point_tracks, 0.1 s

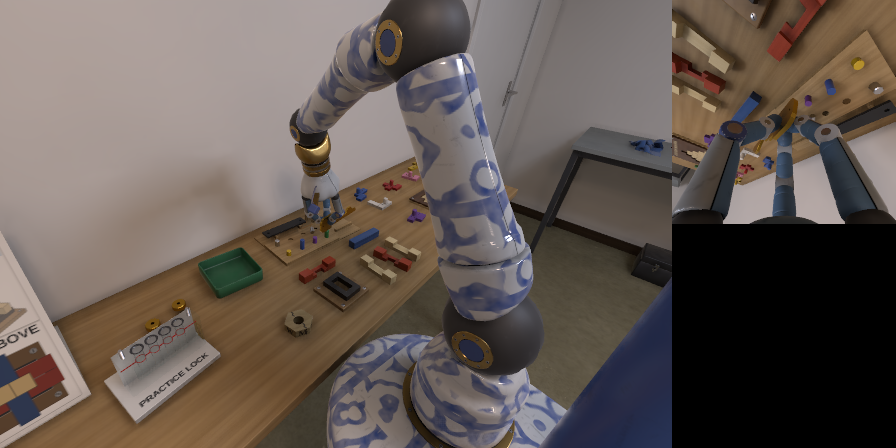R -23 -13 822, 12 70 71, -81 -35 48, 0, tips 0 -11 146, 5 4 145, -5 4 146. Base. Camera 529, 5 -84 -54
0: (318.2, 178.9, 0.737)
1: (328.9, 218.9, 0.817)
2: (322.5, 216.2, 0.826)
3: (0.000, -0.011, 0.146)
4: (0.005, 0.004, 0.145)
5: (-0.005, 0.004, 0.146)
base: (0.000, 0.000, 0.000)

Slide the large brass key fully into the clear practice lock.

0: (307.6, 180.7, 0.727)
1: (325.9, 227.2, 0.785)
2: (314.1, 215.9, 0.825)
3: (0.000, 0.018, 0.126)
4: (-0.027, -0.016, 0.113)
5: (0.027, -0.015, 0.113)
